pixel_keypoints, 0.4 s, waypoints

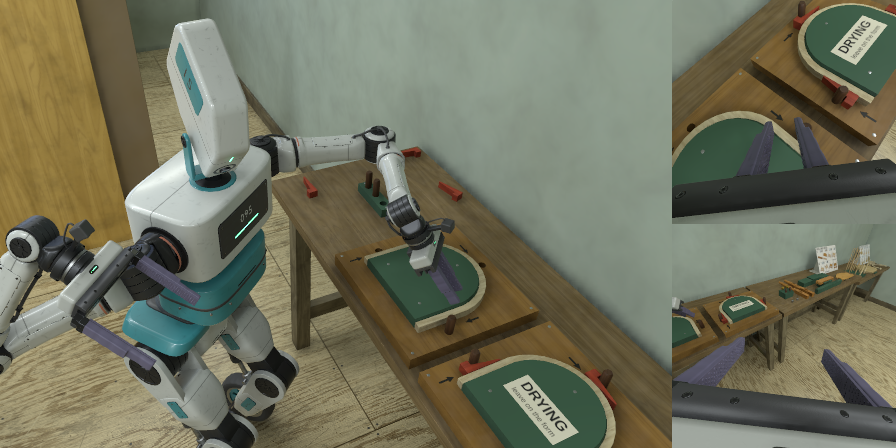R -272 171 985, 81 57 12, -34 64 -69, 128. L 288 167 1454, 53 76 38, -30 59 -75, 35. Base. Camera 1157, 3 -78 -62

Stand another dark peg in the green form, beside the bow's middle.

R273593500 L586483558608542564605518567 B500500500
